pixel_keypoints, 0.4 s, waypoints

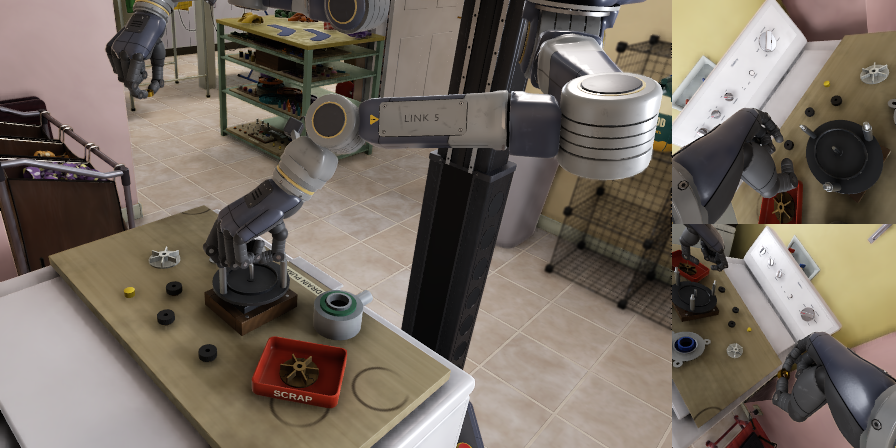R -332 -222 934, -7 87 49, -29 46 -84, 4, tips 17 33 106, 18 59 108, 6 45 63, -10 43 56, -22 42 51. L -123 61 743, -7 87 49, 94 -11 32, 15, tips 17 -26 107, 17 -68 108, 6 -43 74, -10 -40 66, -21 -39 60. Base. Camera 567, 7 -87 -49

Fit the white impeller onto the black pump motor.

R304204501315308498309312503t500503498i501494497m500500500r500500500l501500500 L351406626369510615343512618t500500500i500500500m500499500r500500499l500500500 B500500500
